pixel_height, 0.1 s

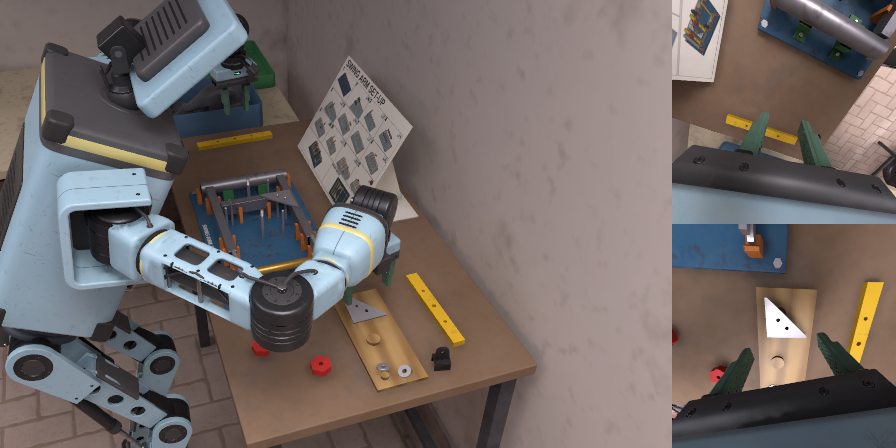R 81 948 1061, -2 100 5, 82 -1 58, 88. L -246 858 1663, 0 100 0, -87 0 -49, 42. Base. Camera 1036, 1 60 80, 100 -2 0

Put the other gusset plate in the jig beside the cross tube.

R369291082503526503500 L236106179 B500500500
